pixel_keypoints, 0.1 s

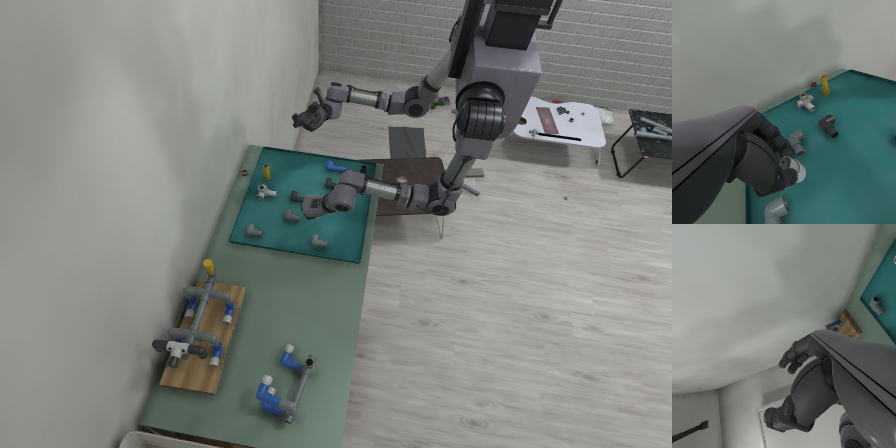R -104 -390 1544, 1 4 -100, -79 61 1, 58, tips 15 10 124, 24 83 125, 5 84 125, -11 40 66, -27 38 59. L -78 -47 1629, -2 35 94, 98 20 -5, 13, tips 15 -29 124, 21 -57 125, 5 -57 125, -12 -43 55, -28 -40 51. Base. Camera 1428, 3 -57 -82

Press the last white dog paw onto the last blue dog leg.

R473335510480327511463341514t500507500i500496500m500497500r500500499l500500499 L475451507479461511475460510t502481494i499510496m500508497r500500500l500500500
